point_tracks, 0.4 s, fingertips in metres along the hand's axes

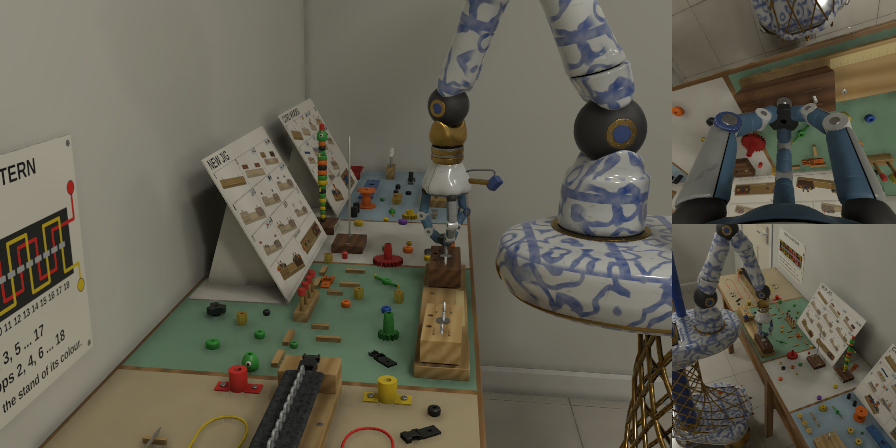R 209 24 1383, 3 94 33, -81 22 -54, 13, tips 0 -15 145, 12 7 146, -12 7 146. Base. Camera 503, -1 -96 -27
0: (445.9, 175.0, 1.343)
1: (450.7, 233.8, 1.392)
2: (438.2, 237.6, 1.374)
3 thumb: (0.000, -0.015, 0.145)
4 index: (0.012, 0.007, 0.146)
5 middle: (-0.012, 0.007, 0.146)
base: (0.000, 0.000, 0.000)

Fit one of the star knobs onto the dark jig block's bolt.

0: (446.4, 180.8, 1.346)
1: (448.5, 240.1, 1.391)
2: (440.8, 242.4, 1.380)
3 thumb: (0.000, -0.002, 0.138)
4 index: (-0.007, -0.002, 0.134)
5 middle: (0.008, -0.003, 0.132)
